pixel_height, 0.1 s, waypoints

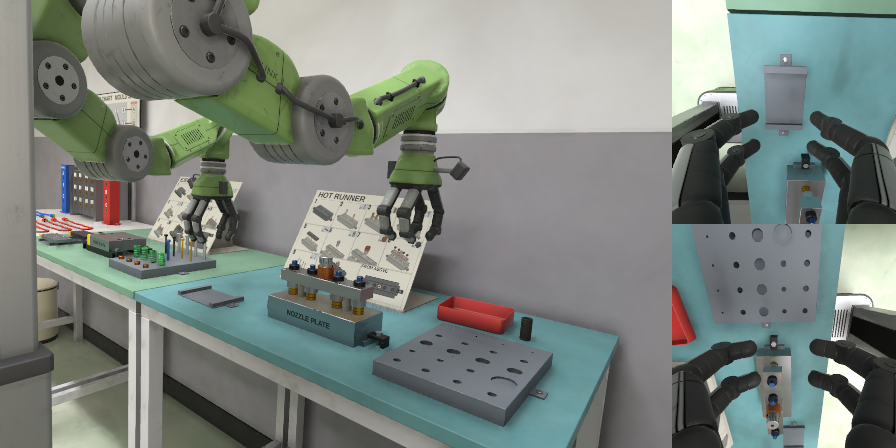R 135 109 740, 0 100 0, -63 0 -78, 49, tips 18 -33 132, 18 32 132, -18 32 132, -18 -33 132. L -291 171 1043, 0 100 0, 63 0 78, 54, tips 18 35 147, 18 -35 147, -18 -35 147, -18 35 146. Base. Camera 299, 1 12 99, 100 -6 0

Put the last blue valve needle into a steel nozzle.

done
